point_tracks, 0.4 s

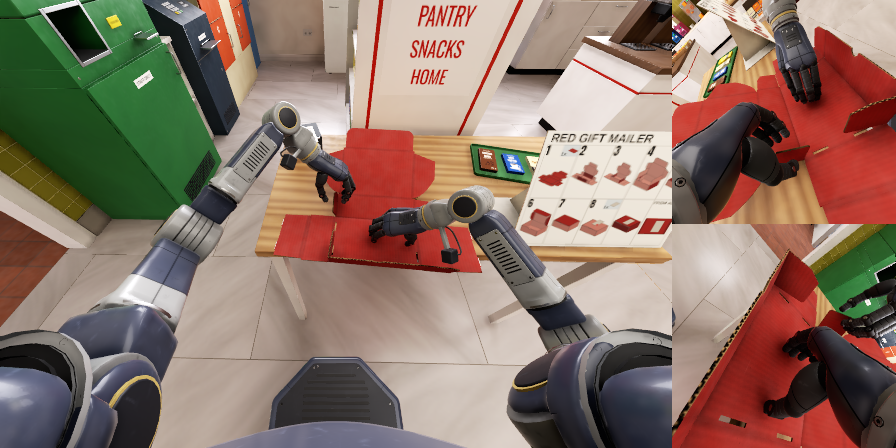R 155 48 630, 2 44 90, -98 -15 10, 77, tips 14 1 124, 20 93 125, 4 93 125, -13 94 122, -27 93 108. L -4 -73 631, 2 67 74, -100 -1 4, 35, tips 16 -23 124, 21 -73 125, 4 -73 125, -12 -73 122, -28 -74 109. Base. Head 0 52. Camera 1343, 0 -61 -79
0: (400.3, 220.9, 0.522)
1: (407.6, 242.6, 0.625)
2: (372.7, 237.3, 0.634)
3: (0.014, 0.001, 0.124)
4: (0.020, 0.093, 0.125)
5: (0.004, 0.093, 0.125)
6: (-0.013, 0.094, 0.122)
7: (-0.027, 0.093, 0.108)
10: (332.3, 159.5, 0.543)
11: (323.6, 197.1, 0.632)
12: (343.3, 197.2, 0.630)
13: (0.016, -0.023, 0.124)
14: (0.021, -0.073, 0.125)
15: (0.004, -0.073, 0.125)
16: (-0.012, -0.073, 0.122)
17: (-0.028, -0.074, 0.109)
base: (0.000, 0.000, 0.000)
head: (-0.002, 0.908)

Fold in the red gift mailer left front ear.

0: (398.6, 222.7, 0.529)
1: (406.7, 243.9, 0.632)
2: (372.6, 239.0, 0.642)
3: (0.015, 0.002, 0.124)
4: (0.021, 0.092, 0.126)
7: (-0.028, 0.095, 0.107)
10: (332.4, 164.8, 0.556)
11: (324.9, 200.8, 0.646)
12: (342.1, 200.9, 0.644)
13: (0.015, -0.026, 0.124)
14: (0.021, -0.070, 0.125)
15: (0.004, -0.071, 0.125)
16: (-0.012, -0.067, 0.122)
17: (-0.028, -0.069, 0.109)
head: (-0.004, 0.906)
